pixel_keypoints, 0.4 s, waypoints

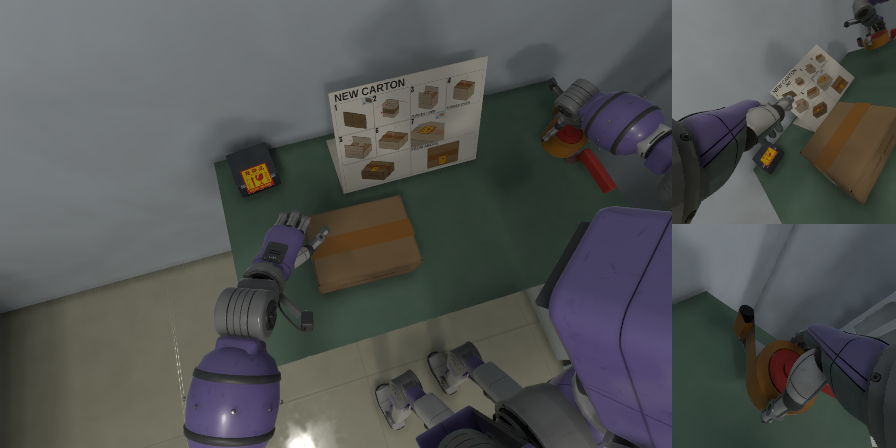R 646 -255 1047, -2 37 93, 96 -25 12, 96, tips 16 -8 124, 21 109 121, 5 110 125, -12 105 122. L -77 55 713, 4 15 99, -22 97 -14, 0, tips 64 -96 80, 23 -81 105, 5 -84 111, -13 -78 106. Base. Camera 987, 0 -35 -94

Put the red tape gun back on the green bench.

R753322498709371499742358497t495531500i500473505m500469501r501491502 L448532500458548500461533500t501501500i500499500m500500500r499501499 B511459537
